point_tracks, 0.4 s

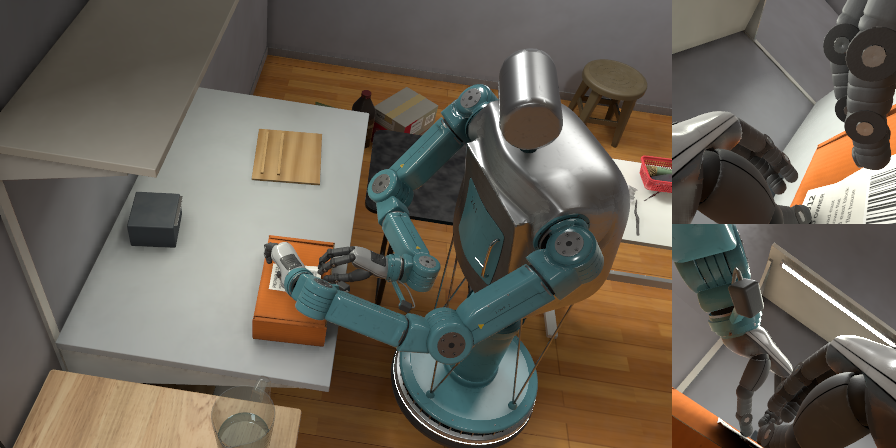R -22 110 1467, -92 31 25, -40 -69 -60, 14, tips 16 32 125, 21 61 126, 4 61 125. L -133 96 1485, -34 26 90, 39 91 -11, 23, tips 15 -29 124, 21 -67 125, 4 -66 125. Base. Camera 2054, 10 -68 -73
0: (375.0, 256.1, 1.437)
1: (328.4, 277.0, 1.478)
2: (322.2, 267.3, 1.457)
3: (0.016, 0.032, 0.125)
4: (0.021, 0.061, 0.126)
5: (0.004, 0.061, 0.125)
10: (291.3, 254.2, 1.377)
11: (280.0, 274.0, 1.483)
12: (272.9, 256.8, 1.488)
13: (0.015, -0.029, 0.124)
14: (0.021, -0.067, 0.125)
15: (0.004, -0.066, 0.125)
base: (0.000, 0.000, 0.000)

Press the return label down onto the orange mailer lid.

0: (380.0, 257.0, 1.437)
1: (333.2, 277.8, 1.478)
2: (327.0, 268.1, 1.458)
3: (0.015, 0.032, 0.125)
4: (0.021, 0.060, 0.126)
10: (290.8, 256.9, 1.382)
11: (281.2, 279.9, 1.487)
12: (271.4, 256.4, 1.494)
13: (0.014, -0.013, 0.126)
